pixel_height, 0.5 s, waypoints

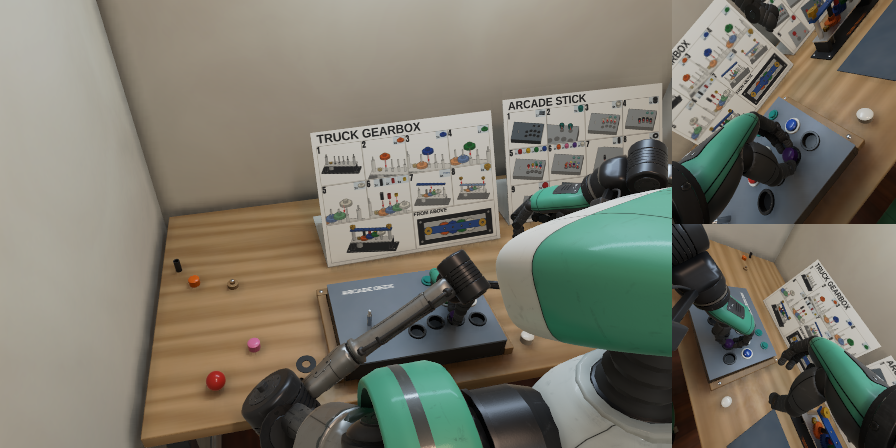R 341 584 652, 0 100 0, -74 0 67, 45, tips 15 17 124, 24 76 126, 6 77 125, -10 40 66, -21 39 60. L 208 721 619, 0 100 0, -17 0 -98, 17, tips 16 -30 124, 24 -62 125, 6 -61 125, -10 -43 56, -22 -42 51. Base. Camera 789, -1 63 78, 100 2 0

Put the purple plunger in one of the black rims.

R538244205500500500501t500500500i500500500r500500500l500500500 L455312066500500500503t500502500i500498500m500499500r500500500l501500500
